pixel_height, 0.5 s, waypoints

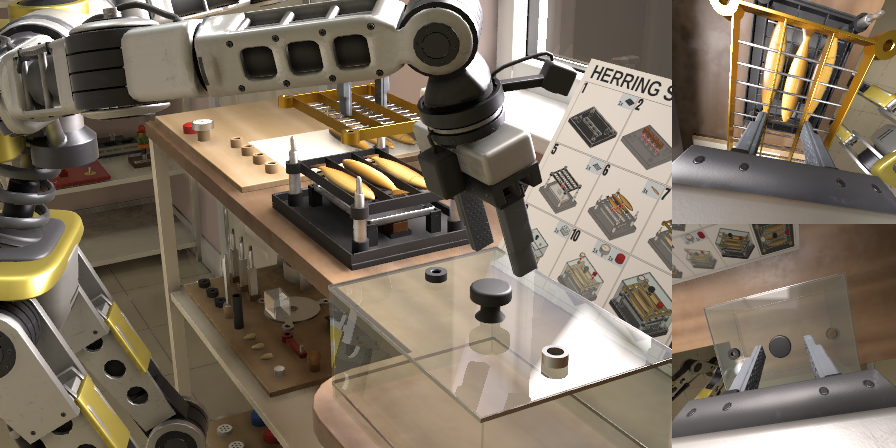R 135 336 783, 27 95 13, 44 0 -90, 55. L 30 365 1402, -1 100 0, -90 0 -44, 47. Base. Camera 539, -1 37 93, 100 3 0

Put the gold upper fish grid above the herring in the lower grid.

R499246203 L370128149500500499490 B500500500
